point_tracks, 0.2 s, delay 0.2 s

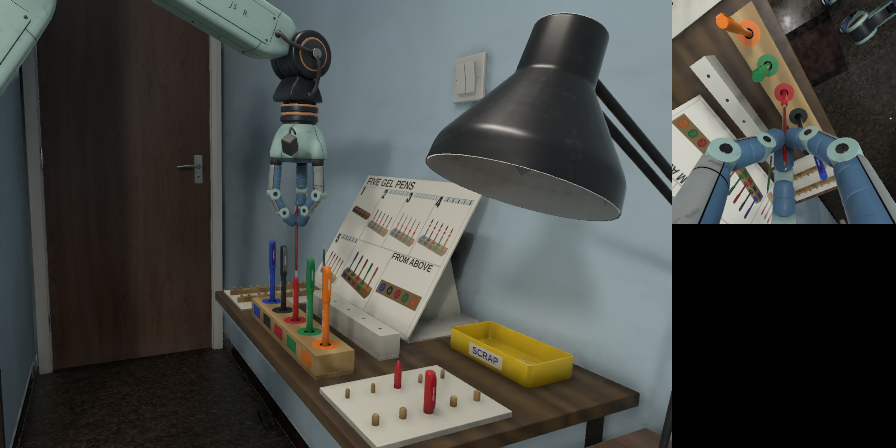R -62 -11 824, -3 99 13, -83 -10 56, 1, tips 0 -7 146, 8 4 146, -8 4 146. Base. Camera 309, 2 -99 -13
0: (298.0, 141.8, 0.808)
1: (301.6, 217.1, 0.818)
2: (291.6, 215.9, 0.829)
3: (0.000, -0.007, 0.146)
4: (0.008, 0.004, 0.146)
5: (-0.008, 0.004, 0.146)
base: (0.000, 0.000, 0.000)

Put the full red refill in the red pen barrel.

0: (297.8, 184.6, 0.816)
1: (301.2, 258.6, 0.826)
2: (291.4, 256.9, 0.837)
3: (0.000, -0.002, 0.143)
4: (0.001, 0.001, 0.142)
5: (0.000, 0.000, 0.142)
